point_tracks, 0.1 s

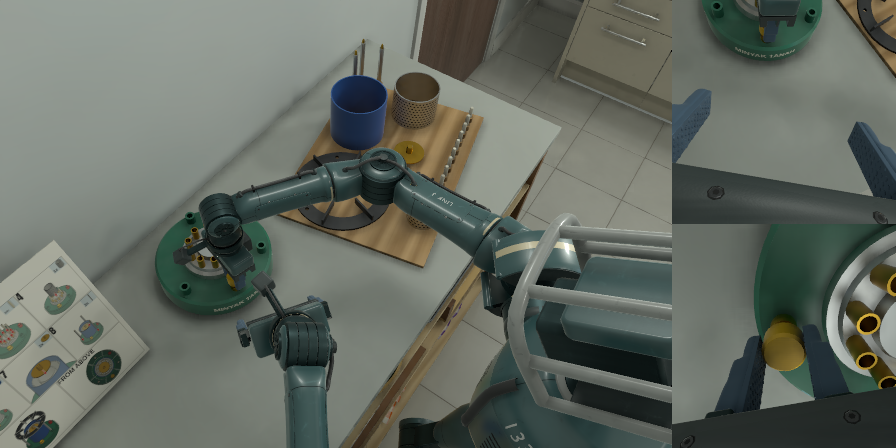R -206 107 1195, -1 59 81, -63 -63 45, 31. L -95 148 962, -25 -5 97, 93 -29 23, 110. Base. Camera 1127, 2 -59 -81
0: (225.3, 242.6, 1.098)
1: (240.4, 284.2, 1.184)
2: (226.5, 267.5, 1.207)
10: (290.1, 330.4, 0.846)
11: (314.3, 300.8, 0.977)
12: (238.4, 327.1, 0.947)
base: (0.000, 0.000, 0.000)

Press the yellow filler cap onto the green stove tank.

0: (225.8, 244.4, 1.103)
1: (236.6, 280.7, 1.196)
2: (231.0, 273.9, 1.205)
10: (290.1, 330.4, 0.846)
11: (314.2, 300.8, 0.976)
12: (238.4, 327.2, 0.947)
